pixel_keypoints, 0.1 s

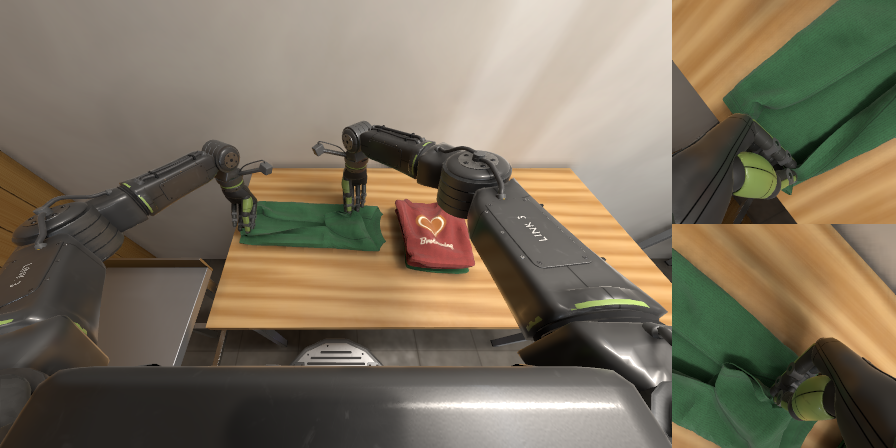R 39 -48 700, 0 97 22, -1 -22 97, 0, tips 14 44 124, 22 48 125, 3 53 126, -13 47 122, -27 49 109. L -261 13 672, 0 99 16, 0 16 -99, 0, tips 15 -40 125, 21 -53 126, 4 -49 125, -12 -47 122, -28 -49 110. Base. Head 0 55. Camera 600, 0 -57 -82

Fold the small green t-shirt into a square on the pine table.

R512417500t503509495i499500499m501499498r500506500l498508501 L410444500t502486493i499505497m500496499r499494500l499492500 B500500500
